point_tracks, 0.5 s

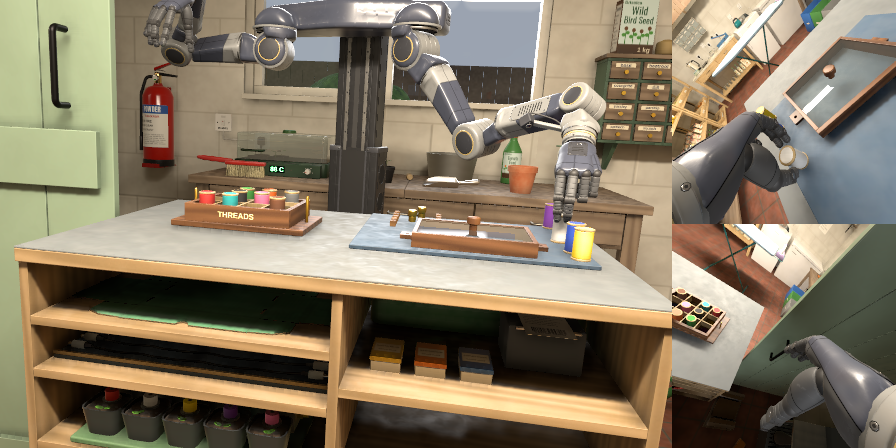R -391 -440 1355, -5 98 18, -36 15 -92, 96, tips 15 -12 123, 21 106 124, 4 106 125, -13 107 122, -28 104 102. L 428 -21 1044, -4 98 18, 37 -15 92, 40, tips 15 -19 124, 23 -74 126, 6 -74 125, -10 -40 66, -21 -39 60. Base. Camera 1115, 5 -98 -18
0: (175.2, -8.0, 1.333)
1: (189.8, 47.1, 1.408)
2: (160.0, 40.3, 1.302)
3: (0.015, -0.012, 0.123)
4: (0.021, 0.106, 0.124)
5: (0.004, 0.106, 0.125)
6: (-0.013, 0.107, 0.122)
7: (-0.028, 0.104, 0.102)
10: (569.2, 148.2, 1.022)
11: (561.3, 210.0, 1.071)
12: (561.6, 214.3, 1.017)
13: (0.015, -0.019, 0.124)
14: (0.023, -0.074, 0.126)
15: (0.006, -0.074, 0.125)
16: (-0.010, -0.040, 0.066)
17: (-0.021, -0.039, 0.060)
base: (0.000, 0.000, 0.000)

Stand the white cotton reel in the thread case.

0: (175.2, -8.0, 1.333)
1: (189.8, 47.0, 1.408)
2: (160.1, 40.3, 1.302)
10: (568.6, 150.6, 1.023)
11: (560.9, 212.6, 1.068)
12: (561.1, 216.2, 1.022)
13: (0.015, -0.024, 0.124)
14: (0.023, -0.068, 0.126)
15: (0.006, -0.069, 0.125)
17: (-0.022, -0.039, 0.059)
